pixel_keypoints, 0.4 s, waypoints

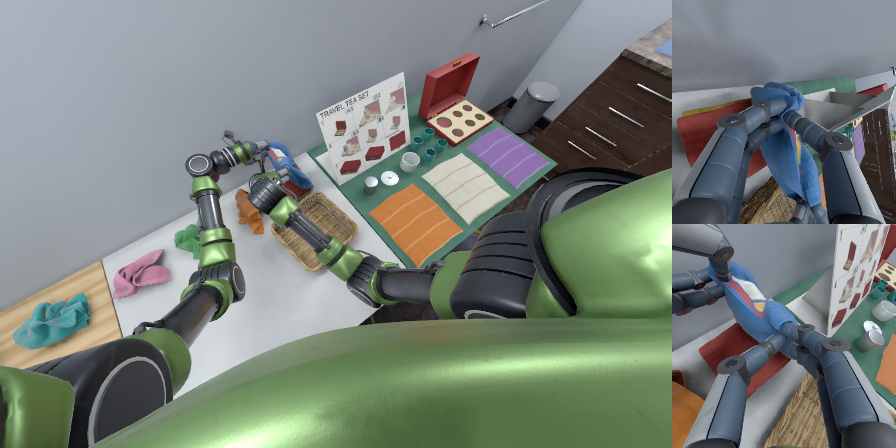R -183 -181 785, 26 -50 83, 95 -1 -30, 0, tips 0 -6 146, 12 6 147, -12 4 147. L -255 -268 828, 36 -36 86, 75 -43 -50, 0, tips 0 7 146, 12 -5 147, -12 -5 147. Base. Camera 1602, 0 -44 -90

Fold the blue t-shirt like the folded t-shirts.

R428413420444399433452397428t500530481i500477488m500476486 L405366424432362433427367434t500471482i500522487m500524486 B500500500
